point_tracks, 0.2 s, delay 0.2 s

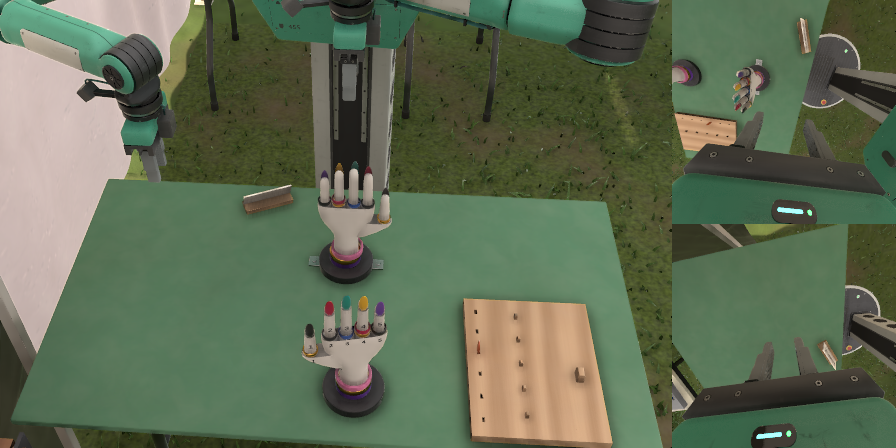R -304 -96 1352, 2 69 72, 7 -72 69, 31. L 24 -234 1299, 1 70 71, 8 -71 70, 60. Base. Camera 1094, -1 -70 -71
0: (141.9, 109.6, 1.265)
1: (152.1, 176.3, 1.334)
2: (159.0, 156.1, 1.369)
10: (350.3, 13.7, 1.213)
11: (351.2, 65.2, 1.327)
12: (348.1, 93.9, 1.271)
base: (0.000, 0.000, 0.000)

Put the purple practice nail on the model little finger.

0: (142.0, 109.7, 1.265)
1: (152.2, 176.4, 1.334)
2: (159.1, 156.2, 1.369)
10: (353.4, 12.0, 1.226)
11: (354.1, 62.8, 1.340)
12: (351.2, 91.3, 1.285)
